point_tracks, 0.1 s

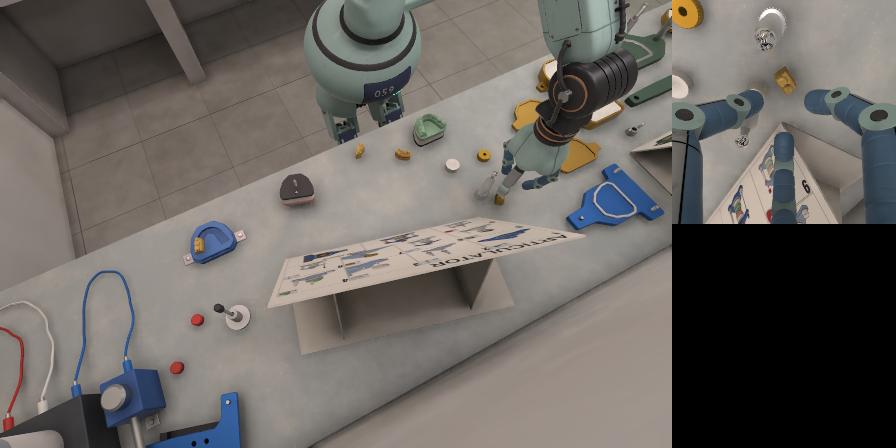R 350 -85 699, 5 41 91, 23 88 -41, 37, tips 0 -27 146, 23 13 146, -23 13 147. Base. Camera 706, -5 -40 -91
0: (541.8, 142.5, 0.590)
1: (506.1, 167.9, 0.711)
2: (518.6, 192.1, 0.688)
3: (0.000, -0.027, 0.146)
4: (0.023, 0.013, 0.146)
5: (-0.023, 0.013, 0.147)
base: (0.000, 0.000, 0.000)

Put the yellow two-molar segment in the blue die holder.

0: (538.4, 146.8, 0.601)
1: (505.3, 170.9, 0.722)
2: (514.4, 195.2, 0.699)
